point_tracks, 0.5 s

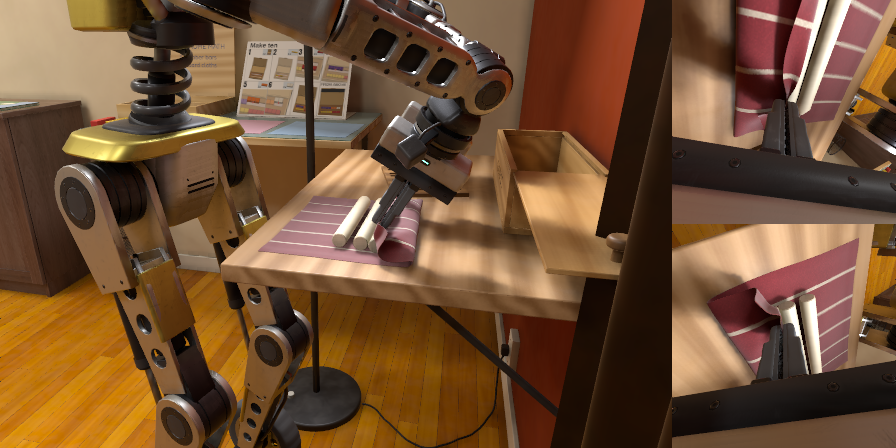R 64 -11 654, -43 70 57, -84 -53 3, 2. L 103 -63 794, -48 77 42, -84 -54 2, 2. Base. Camera 271, -1 -94 -35
0: (431.6, 143.3, 0.586)
1: (390.0, 219.3, 0.654)
2: (376.3, 210.6, 0.655)
10: (441.1, 120.3, 0.743)
11: (393.0, 180.3, 0.794)
12: (404.5, 187.6, 0.793)
base: (0.000, 0.000, 0.000)

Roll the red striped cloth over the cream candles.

0: (434.2, 143.8, 0.586)
1: (396.2, 222.2, 0.653)
2: (374.8, 208.7, 0.654)
10: (441.7, 119.5, 0.756)
11: (393.8, 180.5, 0.795)
12: (404.2, 187.1, 0.795)
